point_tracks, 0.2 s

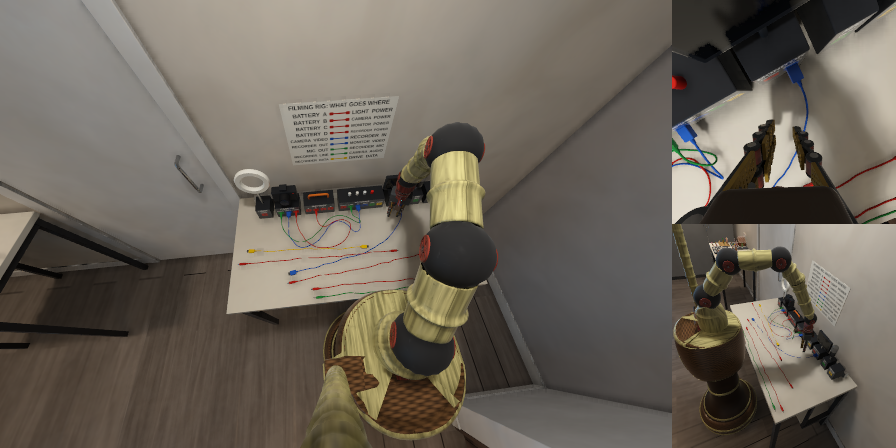R 293 -58 1131, 2 45 89, 94 29 -17, 28. Base. Head -6 61. Camera 1051, 0 -48 -88
0: (398.6, 198.5, 1.024)
1: (388.4, 210.2, 1.135)
2: (397.7, 212.9, 1.127)
base: (0.000, 0.000, 0.000)
head: (-0.109, 1.065)

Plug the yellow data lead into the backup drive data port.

0: (393.3, 202.9, 1.011)
1: (383.8, 213.6, 1.124)
2: (392.4, 218.1, 1.112)
